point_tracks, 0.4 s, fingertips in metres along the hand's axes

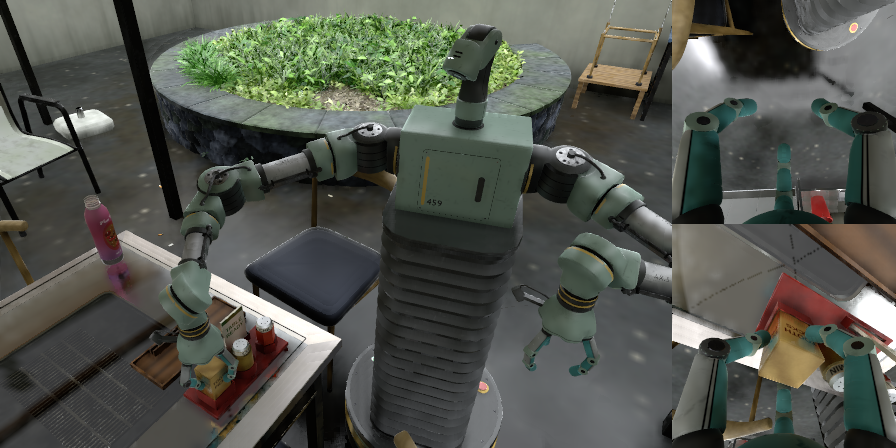R -273 327 978, 2 80 60, 57 -50 65, 49, tips 0 -26 146, 31 18 147, -31 18 147. L 410 255 863, 0 82 58, 14 -57 81, 70, tips 0 44 147, 37 -21 146, -37 -21 147. Base. Camera 1660, -1 -82 -57
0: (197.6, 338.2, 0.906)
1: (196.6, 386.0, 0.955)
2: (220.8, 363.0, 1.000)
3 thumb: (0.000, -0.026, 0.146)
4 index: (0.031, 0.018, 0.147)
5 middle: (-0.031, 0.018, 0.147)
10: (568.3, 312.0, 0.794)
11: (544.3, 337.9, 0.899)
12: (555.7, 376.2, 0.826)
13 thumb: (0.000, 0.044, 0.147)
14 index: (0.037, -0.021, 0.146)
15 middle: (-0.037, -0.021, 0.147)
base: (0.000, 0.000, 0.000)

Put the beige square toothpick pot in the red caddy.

0: (195.3, 327.5, 0.889)
1: (190.6, 380.1, 0.932)
2: (222.4, 350.6, 0.990)
3 thumb: (0.000, -0.041, 0.147)
4 index: (0.041, 0.024, 0.147)
5 middle: (-0.041, 0.024, 0.147)
10: (568.4, 312.1, 0.794)
11: (544.4, 338.1, 0.899)
12: (555.8, 376.3, 0.826)
14 index: (0.037, -0.021, 0.147)
